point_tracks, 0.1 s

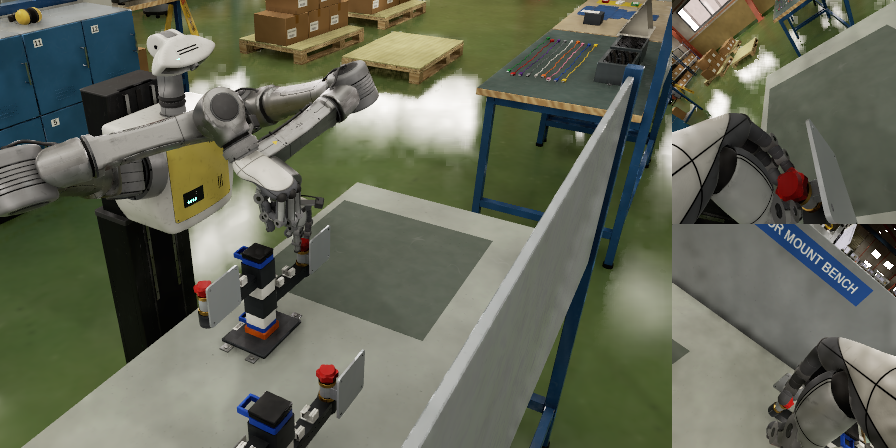R -104 6 1161, -1 87 50, 86 26 -43, 11, tips 15 32 134, 17 70 135, 7 47 80, -11 44 71. L -85 43 1506, -2 88 47, -20 46 -87, 29, tips 15 -27 134, 25 -74 136, 6 -70 134, -11 -47 60. Base. Camera 940, 1 -87 -50
0: (276.4, 166.8, 1.102)
1: (271.6, 224.1, 1.168)
2: (285.3, 228.5, 1.155)
3: (0.015, 0.032, 0.134)
4: (0.017, 0.070, 0.135)
5: (0.007, 0.047, 0.080)
6: (-0.011, 0.044, 0.071)
10: (298.9, 195.4, 1.450)
11: (296.8, 245.9, 1.485)
12: (301.8, 236.0, 1.527)
13: (0.015, -0.027, 0.134)
14: (0.025, -0.074, 0.136)
15: (0.006, -0.070, 0.134)
16: (-0.011, -0.047, 0.060)
base: (0.000, 0.000, 0.000)

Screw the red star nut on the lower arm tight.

0: (276.5, 167.1, 1.102)
1: (271.9, 224.4, 1.168)
2: (285.4, 228.7, 1.155)
3: (0.016, 0.032, 0.134)
4: (0.017, 0.069, 0.135)
5: (0.007, 0.046, 0.080)
10: (299.8, 195.8, 1.450)
11: (297.7, 246.1, 1.486)
12: (302.8, 236.4, 1.528)
13: (0.015, -0.026, 0.134)
14: (0.025, -0.075, 0.136)
15: (0.006, -0.071, 0.134)
